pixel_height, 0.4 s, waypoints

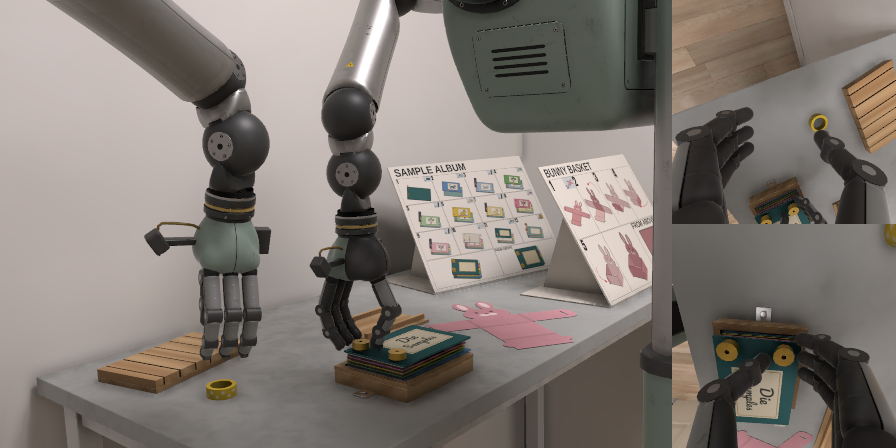R 23 307 1020, 1 100 0, -83 1 56, 30, tips 0 -25 145, 23 22 147, 0 23 147, -23 23 146. L -158 250 882, -18 98 13, -39 -19 90, 69, tips 0 44 145, 23 -43 147, 0 -43 147, -23 -43 147. Base. Camera 376, -1 14 99, 100 4 0

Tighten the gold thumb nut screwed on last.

R359336068500507500489t500505500i500494500m500495500r500495500 L216328127500500500501t500500500i500500500m500500500r500500500 B500500500
